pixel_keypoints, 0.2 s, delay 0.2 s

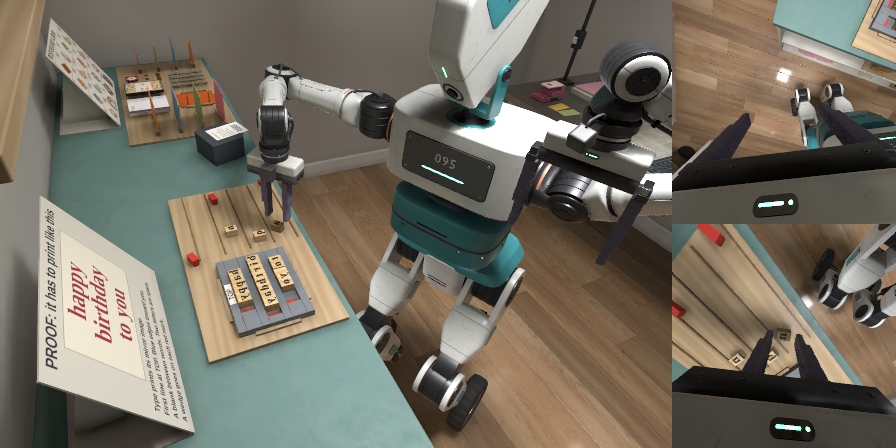R -148 -28 1155, -4 78 63, 91 28 -29, 41. L 346 16 708, -5 77 63, -76 -43 48, 128. Base. Camera 779, 5 -77 -63

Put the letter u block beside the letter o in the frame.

R439429506431482506452492506 L749416500 B500500500
